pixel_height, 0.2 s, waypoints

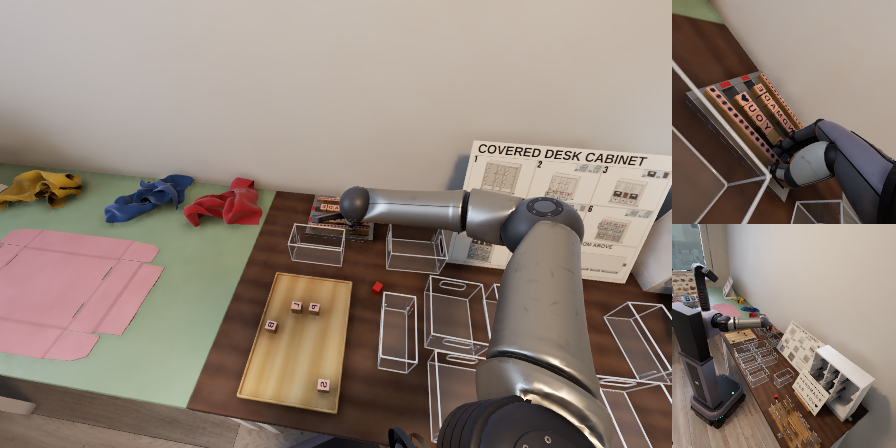R 44 568 482, 2 100 -2, 12 2 99, 5, tips 13 29 104, 20 47 105, 5 47 105, -8 36 47. Base. Head -20 49. Camera 612, 0 76 65, 100 0 0

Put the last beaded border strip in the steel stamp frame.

R352227038495500506495t501514496i498492497m500493497r500500500 B500500500 E501500
